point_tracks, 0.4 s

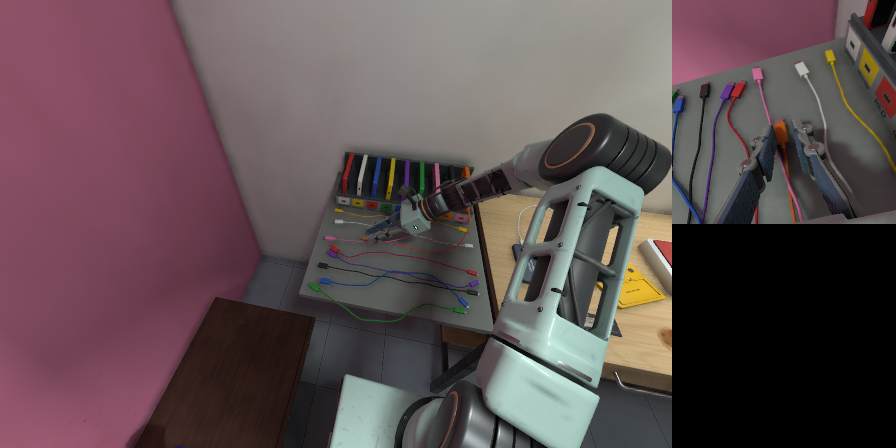R 118 29 857, -71 36 61, 18 -74 65, 23. Base. Camera 697, 0 -65 -76
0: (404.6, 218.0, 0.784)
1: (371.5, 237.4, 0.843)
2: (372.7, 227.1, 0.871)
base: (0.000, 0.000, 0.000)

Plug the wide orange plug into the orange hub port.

0: (404.8, 217.0, 0.781)
1: (371.9, 236.2, 0.842)
2: (373.1, 226.2, 0.869)
